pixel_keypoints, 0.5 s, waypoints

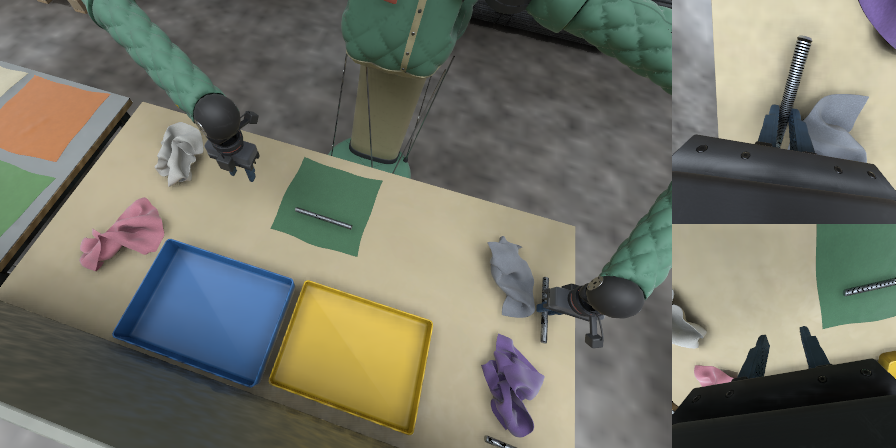R -248 -134 812, -4 40 92, 95 31 -9, 44. L 563 229 821, -4 39 92, -95 -29 8, 16. Base. Camera 847, 4 -39 -92

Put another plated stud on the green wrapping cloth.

R394380500395418500417429500 L761606418717617429725620430 B500500500
